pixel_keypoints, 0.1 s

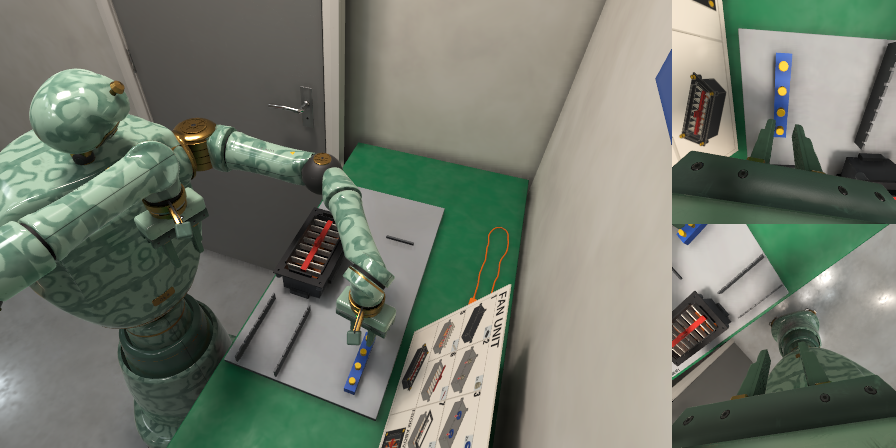R -285 55 830, 2 70 71, -68 53 -51, 40. L 58 240 930, 0 70 72, -85 -38 36, 25. Camera 918, -1 -71 -71

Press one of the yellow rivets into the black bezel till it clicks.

R333473501 L530632517518671515536685515
